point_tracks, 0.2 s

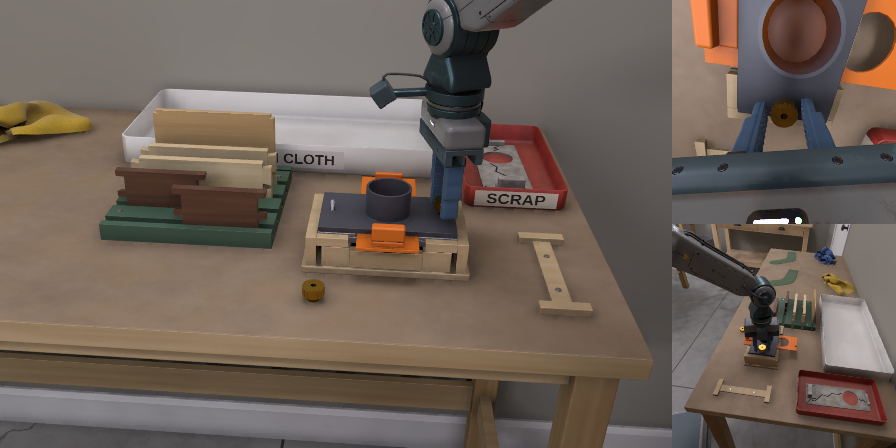R 137 -29 951, -2 88 47, -17 -47 87, 34. Camera 496, 2 -88 -47
0: (451.6, 110.5, 0.894)
1: (449.4, 210.2, 0.927)
2: (437.0, 191.3, 0.974)

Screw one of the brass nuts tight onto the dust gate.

0: (452.0, 110.6, 0.894)
1: (459.0, 208.3, 0.933)
2: (427.8, 193.0, 0.969)
